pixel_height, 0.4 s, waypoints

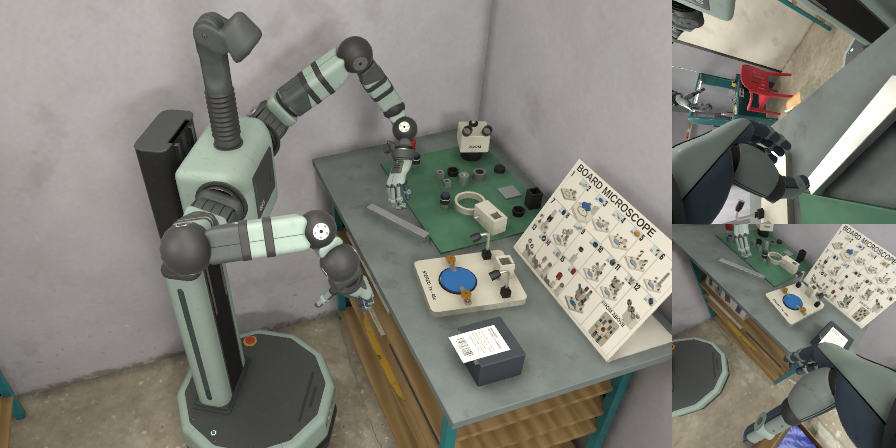R -26 955 900, -46 88 15, 82 35 44, 81, tips 13 -10 103, 18 89 104, 3 90 105, -11 90 102. L 150 1106 1421, 32 92 -22, 57 0 82, 38, tips 13 -15 105, 17 -65 105, 3 -66 105, -10 -65 103. Base. Camera 1209, -2 64 77, 100 4 0

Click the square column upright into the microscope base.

R339300254t500500500i500500500m500500500 L392206062501515502499t500501500i500500500m500502500r500500500 B500500500
